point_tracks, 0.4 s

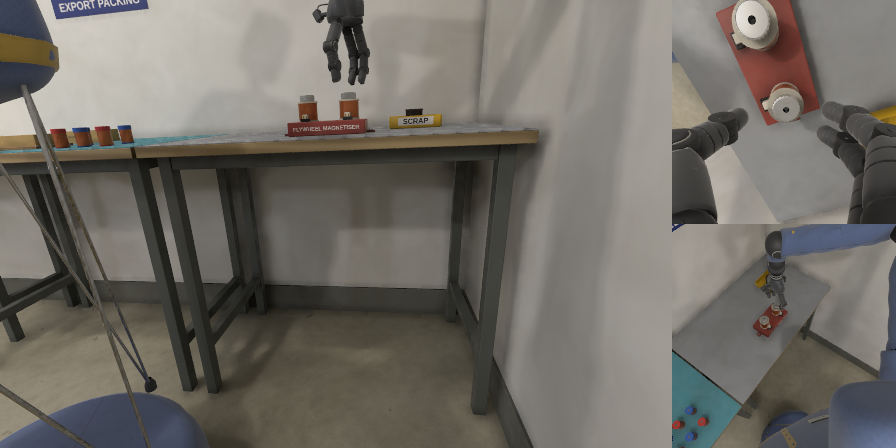R 28 -379 833, 5 95 32, 53 -30 80, 79, tips 0 -52 177, 15 51 178, -15 50 178. Base. Camera 845, -5 -95 -31
0: (343.7, 19.3, 0.795)
1: (335.6, 72.1, 0.793)
2: (355.2, 74.7, 0.872)
3: (0.000, -0.052, 0.177)
4: (0.015, 0.051, 0.178)
5: (-0.015, 0.050, 0.178)
base: (0.000, 0.000, 0.000)

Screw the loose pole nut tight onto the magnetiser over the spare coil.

0: (334.5, -19.1, 0.746)
1: (325.6, 37.0, 0.744)
2: (347.6, 43.3, 0.824)
4: (0.015, 0.051, 0.179)
5: (-0.015, 0.051, 0.178)
